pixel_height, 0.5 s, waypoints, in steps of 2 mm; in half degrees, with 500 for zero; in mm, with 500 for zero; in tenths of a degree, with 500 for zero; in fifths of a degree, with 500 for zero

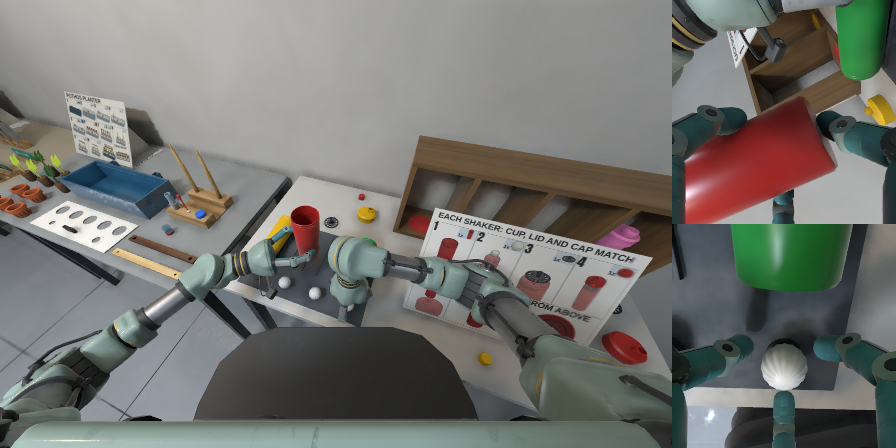R 33 615 252, 0 100 0, 67 0 -74, 52, tips 0 -34 147, 29 17 147, -29 17 147. L -72 481 348, 95 0 31, 0 100 0, 59, tips 0 35 146, 34 -20 146, -33 -20 146. Base. Head 0 48. Camera 1446, 0 75 67, 100 0 0

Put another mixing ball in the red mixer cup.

R347303414500500500477t500512500i489493500m510494500 L307246482500500500486t500483494i468512487m532513486 B500500500 E501500
